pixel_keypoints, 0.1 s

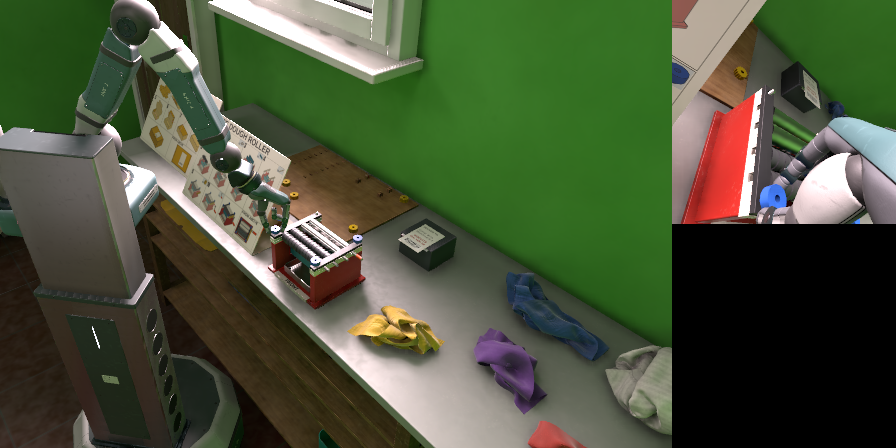R -159 11 1464, 0 91 41, 98 -8 17, 10, tips 15 29 124, 15 62 126, 7 45 63. Base. Camera 1890, 2 -80 -59

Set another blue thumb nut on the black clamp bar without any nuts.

R437441500436505501443504500t501509498i502491497m500500500 B500500500
